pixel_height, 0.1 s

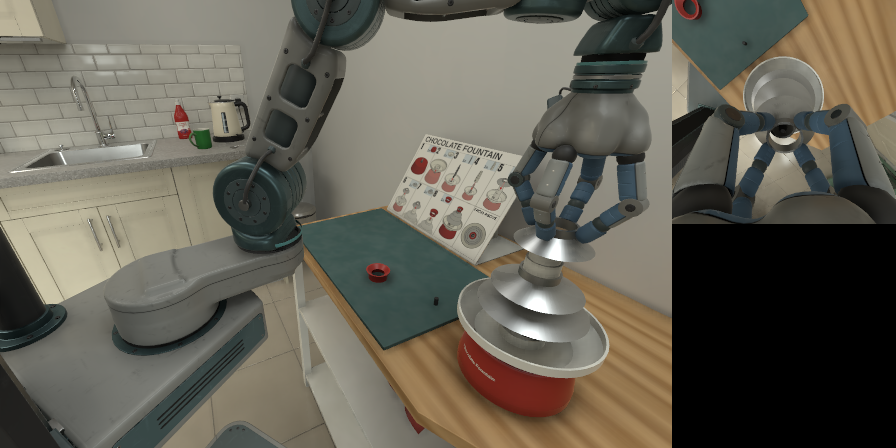R 290 184 369, 0 100 0, 56 0 -83, 41, tips 0 -29 157, 30 0 157, 0 31 157, -30 0 157. Base. Camera 468, -1 44 90, 100 3 0

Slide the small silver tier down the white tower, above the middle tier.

R555225276500500500485t500514494i478501490m500478491r523500490 B500500500
